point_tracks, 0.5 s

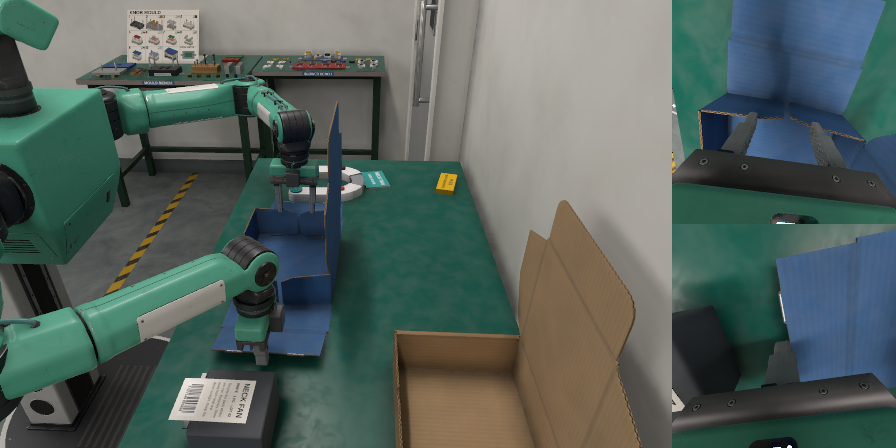R -132 238 872, 1 85 53, 7 -53 84, 0. L -98 -42 1203, -1 85 53, 100 4 -5, 68. Base. Camera 687, -1 -85 -53
0: (254.5, 305.2, 0.808)
1: (260.2, 360.2, 0.863)
2: (262.5, 351.7, 0.880)
10: (293.4, 161.4, 1.139)
11: (313.1, 206.4, 1.201)
12: (277.7, 205.2, 1.205)
base: (0.000, 0.000, 0.000)

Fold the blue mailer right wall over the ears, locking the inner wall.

0: (252.1, 285.4, 0.784)
1: (260.9, 334.2, 0.859)
2: (264.4, 317.2, 0.883)
10: (293.0, 164.2, 1.144)
11: (312.8, 209.1, 1.205)
12: (276.8, 207.7, 1.209)
